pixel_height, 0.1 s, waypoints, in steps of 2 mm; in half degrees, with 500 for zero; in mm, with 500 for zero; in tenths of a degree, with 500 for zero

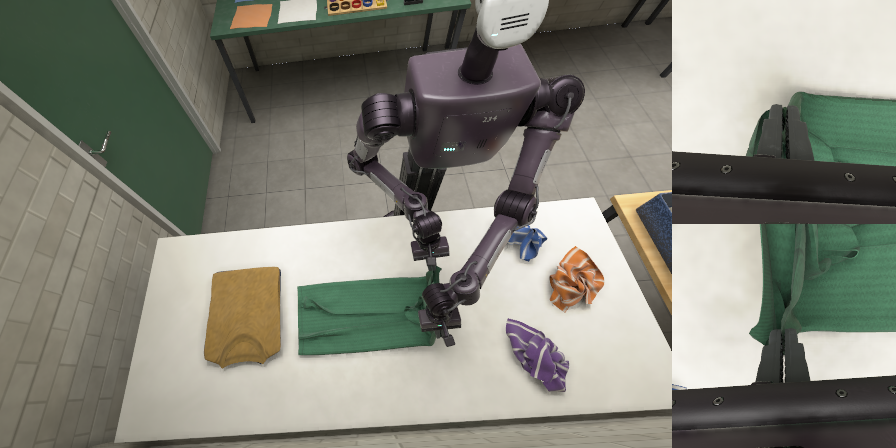R 235 1045 354, 19 94 -30, -98 18 -6, 2. L 233 1049 138, 17 94 -29, -98 16 -7, 3. Base. Camera 2014, -8 89 45, 100 9 0

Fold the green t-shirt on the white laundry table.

R432265485500500500498 L440333482500500500498 B500481500
